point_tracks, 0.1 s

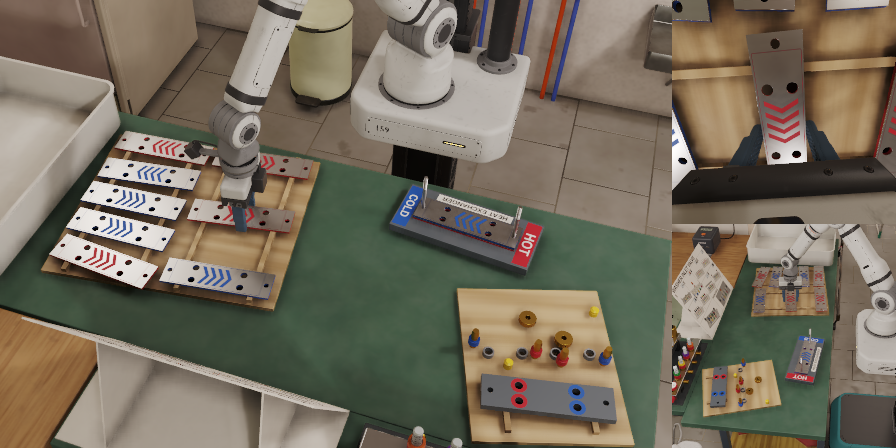R -174 -20 1553, 0 68 74, 17 -72 67, 54. Base. Camera 1156, 0 -68 -74
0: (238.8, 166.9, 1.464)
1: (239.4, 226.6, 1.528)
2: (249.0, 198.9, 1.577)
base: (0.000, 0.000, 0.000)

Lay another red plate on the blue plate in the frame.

0: (238.7, 165.8, 1.462)
1: (240.1, 223.0, 1.530)
2: (248.0, 200.5, 1.571)
